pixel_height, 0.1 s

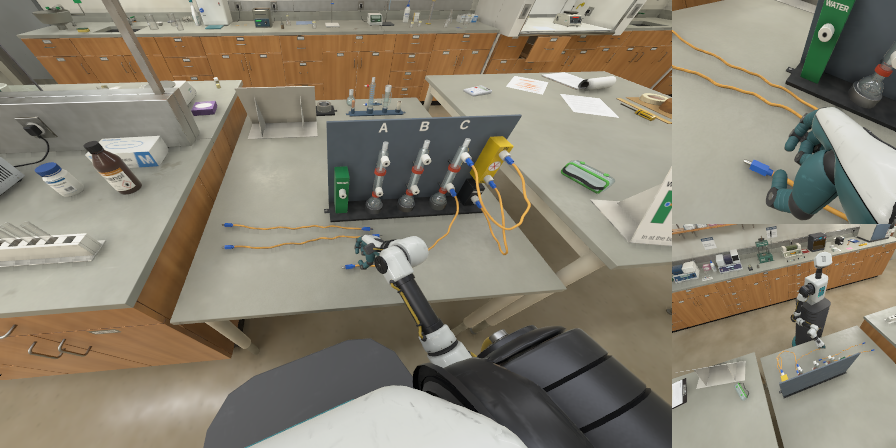R 77 654 396, -41 91 -8, -20 0 98, 14, tips 18 26 106, 17 67 108, 7 44 74, -10 40 66, -21 39 59. Base. Head -19 49. Camera 708, 0 77 64, 100 -1 0

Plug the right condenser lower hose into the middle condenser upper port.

R354259046499506507501t500499500i500500500m500500499r500500500l500500500 B500500500 E500500
